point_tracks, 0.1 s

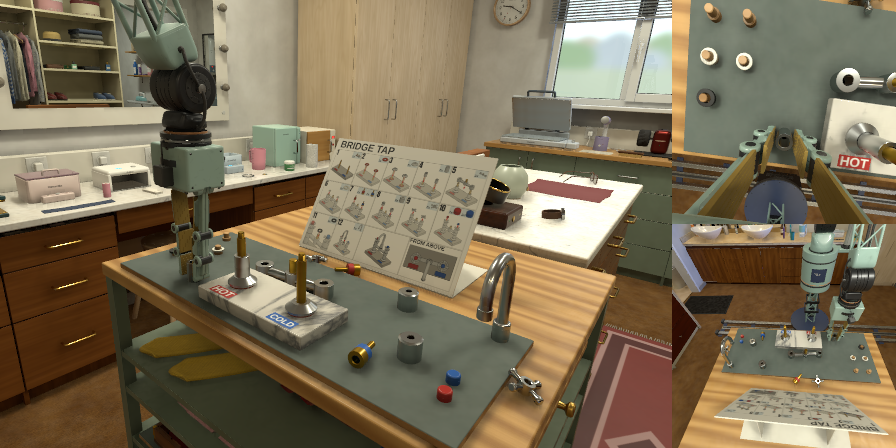R -284 81 878, -4 95 30, 78 22 -59, 34. Camera 1257, 4 -95 -30
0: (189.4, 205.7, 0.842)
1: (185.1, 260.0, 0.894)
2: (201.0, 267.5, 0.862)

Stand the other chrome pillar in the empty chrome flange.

0: (189.3, 205.7, 0.842)
1: (187.6, 261.2, 0.889)
2: (198.2, 266.2, 0.867)
